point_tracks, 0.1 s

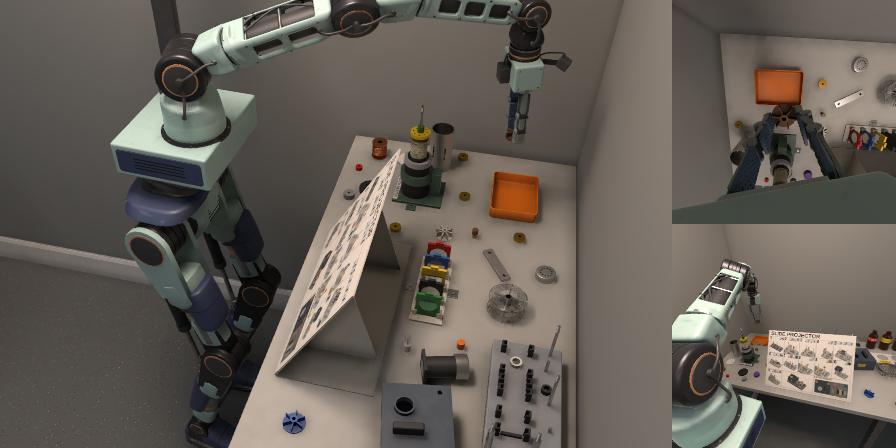R 400 -212 1569, 7 74 67, 7 67 -74, 38. Base. Camera 1109, 0 -75 -66
0: (520.3, 80.3, 1.488)
1: (511.5, 120.3, 1.590)
2: (518.3, 134.9, 1.547)
base: (0.000, 0.000, 0.000)

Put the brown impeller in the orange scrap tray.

0: (516.9, 103.0, 1.524)
1: (510.2, 141.7, 1.623)
2: (515.2, 154.4, 1.586)
